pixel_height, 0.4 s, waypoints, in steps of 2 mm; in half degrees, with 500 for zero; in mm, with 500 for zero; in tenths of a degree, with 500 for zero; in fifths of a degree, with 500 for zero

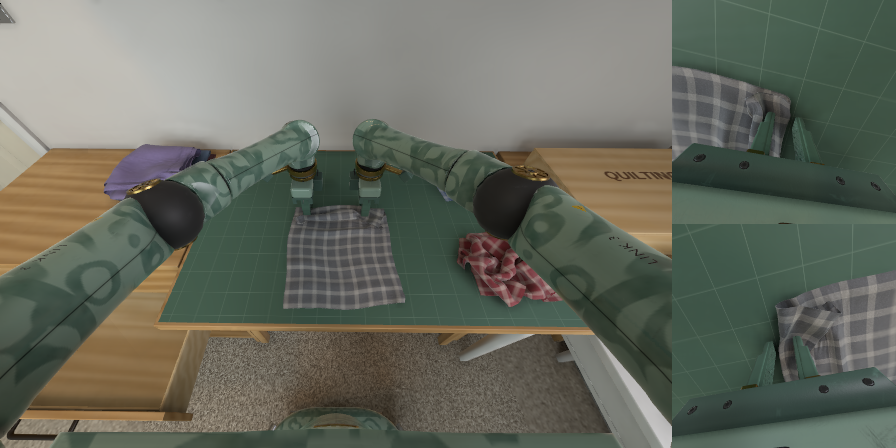R 78 506 458, -1 100 0, -1 0 -100, 26. L -78 507 460, 0 100 1, 1 -1 100, 26. Base. Head 0 52. Camera 1322, 0 78 62, 100 0 0

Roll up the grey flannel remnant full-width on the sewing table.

R363207407500500500496 L306207407500499500498 B500500500 E500500
